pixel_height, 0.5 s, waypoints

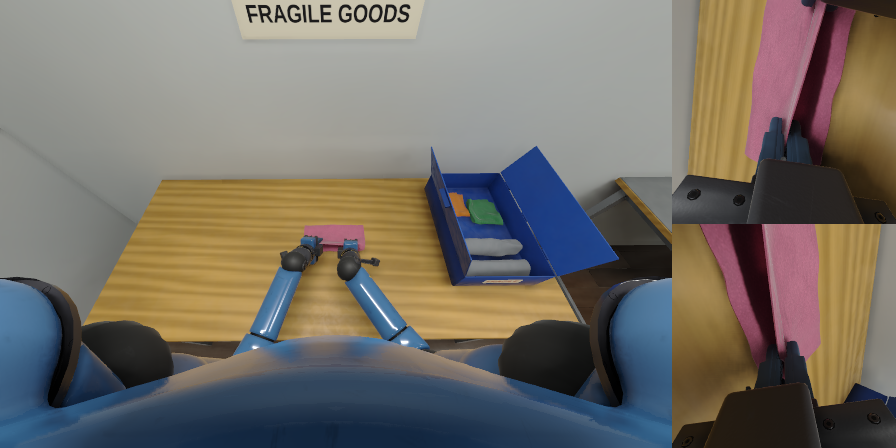R 62 803 407, 10 69 72, -1 -72 69, 8. L -69 803 419, 27 67 69, 0 72 -70, 7. Base. Head 0 58. Camera 830, 0 85 53, 100 0 0

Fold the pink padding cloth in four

R351244025500501499515 L317241025501500500507 B500500500
